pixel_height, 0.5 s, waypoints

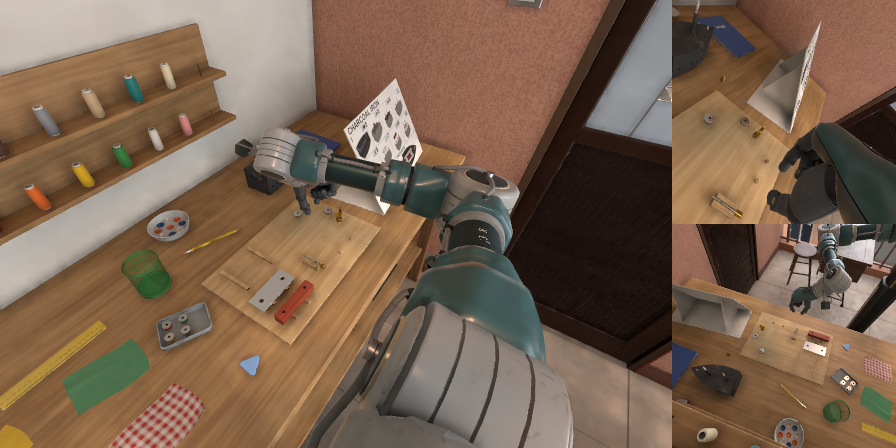R -55 490 559, 1 100 0, 49 0 87, 13, tips 15 27 125, 15 66 125, 6 43 75, -10 40 66, -22 39 60. Base. Head -60 45. Camera 710, 0 70 71, 100 0 0

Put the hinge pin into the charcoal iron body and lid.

R312203218500500500501t500500500i500500501m500500500r500500500l500500500 B495538473
